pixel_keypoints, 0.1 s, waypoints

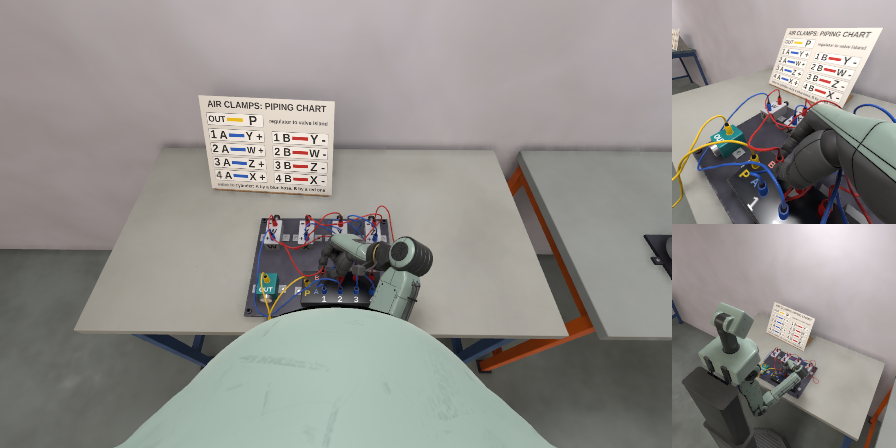R -28 123 796, -51 65 56, -39 -76 52, 1, tips 19 42 149, 21 70 151, 8 54 76, -13 52 68. Base. Head 0 56. Camera 811, 0 -56 -83

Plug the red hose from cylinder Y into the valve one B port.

R514527499490571502488566497t501510497i502486496m500499500r500499500 B500500500 E499500
